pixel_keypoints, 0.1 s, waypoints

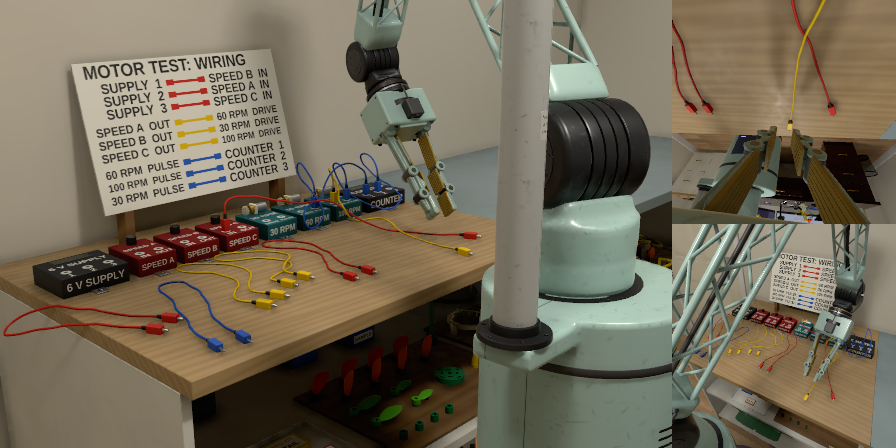R 197 -39 1584, 36 88 -30, 83 -17 53, 30. Camera 489, -2 -96 -27

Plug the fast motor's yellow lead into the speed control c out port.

R580424512601494498622487501
